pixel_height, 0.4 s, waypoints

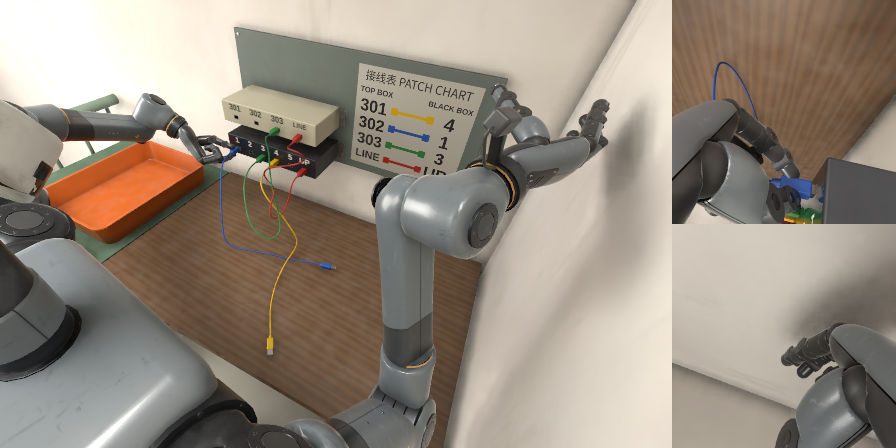R 271 149 395, 22 -26 94, 97 11 -20, 96, tips 17 -13 122, 29 106 123, 6 107 125, -18 107 121. L -288 494 838, 98 7 20, -5 -84 53, 0, tips 16 -38 122, 25 -59 125, 6 -45 63, -14 -43 56. Base. Camera 733, 3 68 73, 100 -5 0

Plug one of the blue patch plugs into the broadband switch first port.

R546105581500500500500t500500500 L234148238500499500500t514470485i497534480m500500500r500500500 B500500500
